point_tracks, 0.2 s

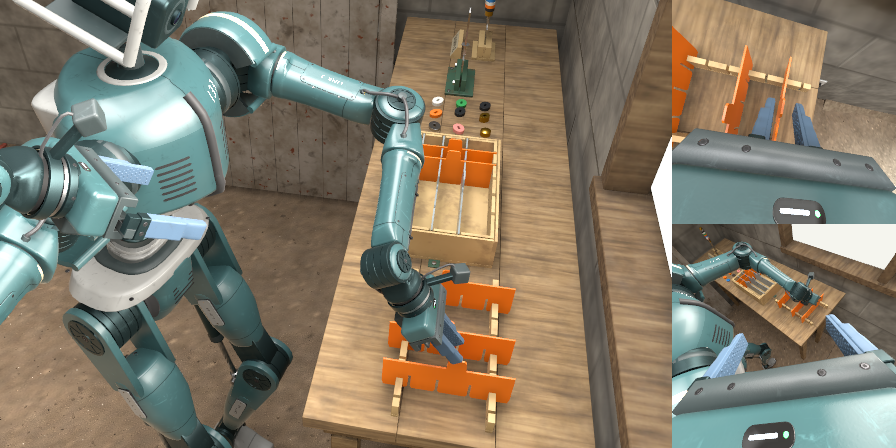R -189 -26 755, 64 9 76, 62 52 -58, 110. L 194 202 1113, 57 67 47, -19 66 -72, 26. Base. Camera 1031, 0 -74 -67
0: (62.2, 185.2, 0.664)
1: (137.9, 171.9, 0.793)
2: (194.1, 230.6, 0.717)
10: (415.5, 301.3, 1.057)
11: (452.8, 358.2, 1.096)
12: (454.6, 335.8, 1.129)
base: (0.000, 0.000, 0.000)

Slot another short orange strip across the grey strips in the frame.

0: (62.3, 185.2, 0.664)
1: (138.0, 171.9, 0.793)
2: (194.2, 230.6, 0.717)
10: (417.7, 309.7, 1.069)
11: (454.4, 366.3, 1.108)
12: (456.3, 344.0, 1.141)
